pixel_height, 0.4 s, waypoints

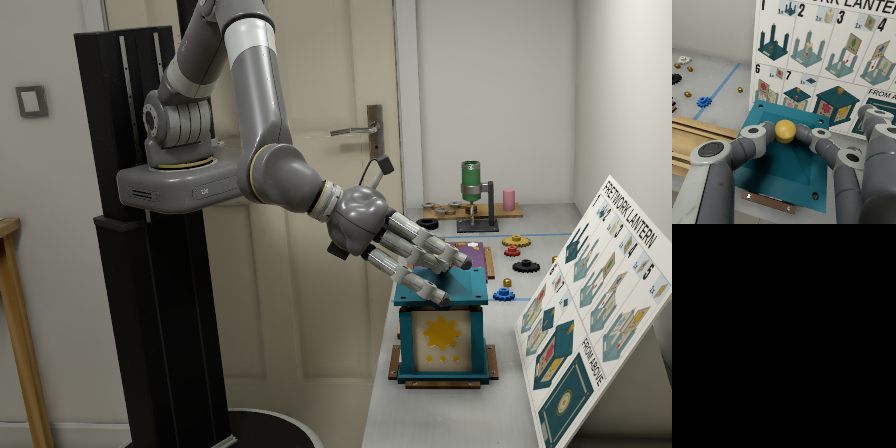R 122 392 1102, 84 54 4, 7 -4 -100, 19, tips 0 -21 175, 30 97 176, 0 21 177, -30 95 176. Base. Camera 568, -2 28 96, 100 7 0

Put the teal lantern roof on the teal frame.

R434265164500500500485t500521490i500500500m500467484r500500500 B500500500
